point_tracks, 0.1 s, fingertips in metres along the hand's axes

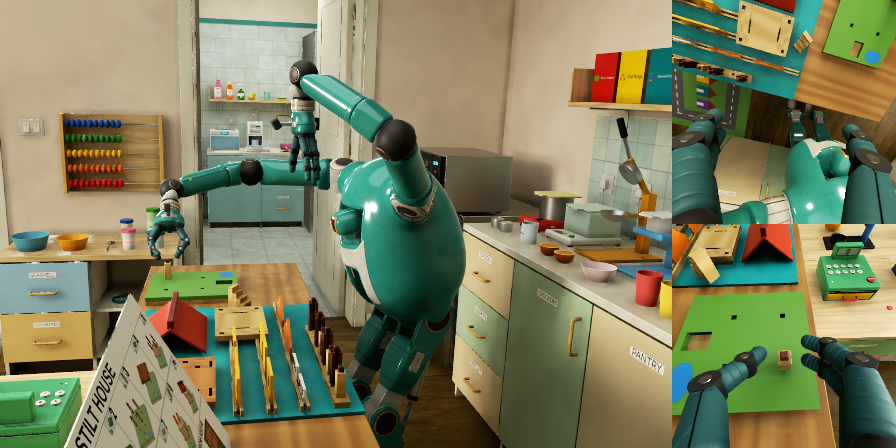R -495 87 1781, 10 83 -54, -98 -1 -21, 37, tips 0 -28 145, 12 27 147, -12 27 146. L -86 -134 1524, -3 98 22, -39 -21 90, 126, tips 0 75 145, 12 -74 147, -12 -74 147. Base. Camera 578, 3 -98 -21
0: (168.6, 218.9, 1.846)
1: (176.8, 252.7, 1.787)
2: (156.6, 252.6, 1.775)
3 thumb: (0.000, -0.028, 0.145)
4 index: (0.012, 0.027, 0.147)
5 middle: (-0.012, 0.027, 0.146)
10: (301.9, 121.5, 1.498)
11: (291.5, 166.0, 1.589)
12: (311.3, 173.7, 1.459)
13 thumb: (0.000, 0.075, 0.145)
14 index: (0.012, -0.074, 0.147)
15 middle: (-0.012, -0.074, 0.147)
base: (0.000, 0.000, 0.000)

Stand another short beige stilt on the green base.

0: (168.7, 216.0, 1.844)
1: (177.0, 249.7, 1.784)
2: (156.6, 249.7, 1.772)
3 thumb: (0.000, -0.027, 0.145)
4 index: (0.012, 0.026, 0.147)
10: (301.8, 121.6, 1.498)
11: (291.5, 166.1, 1.590)
12: (311.3, 173.7, 1.459)
